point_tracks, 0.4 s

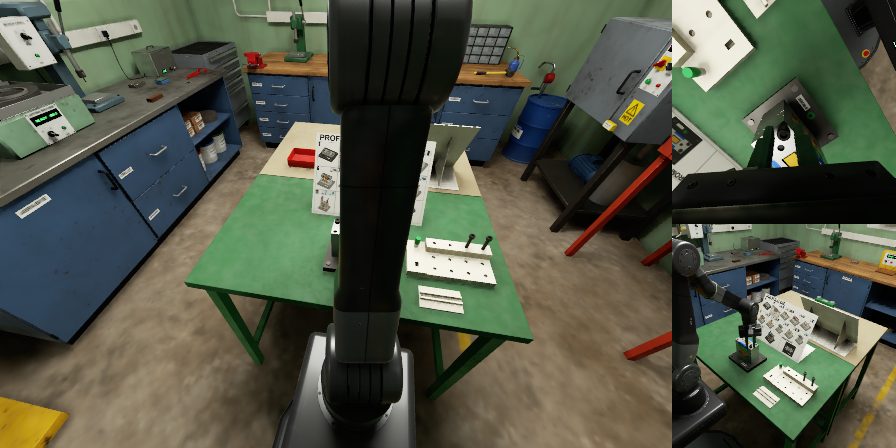R 106 24 732, -1 71 71, -68 51 -52, 24. Base. Camera 1538, 0 -71 -70
0: (377.3, 199.0, 0.647)
1: (376.6, 227.5, 0.743)
2: (367.3, 235.6, 0.720)
base: (0.000, 0.000, 0.000)

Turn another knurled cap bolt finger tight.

0: (377.2, 198.6, 0.647)
1: (369.8, 226.0, 0.747)
2: (374.4, 236.9, 0.716)
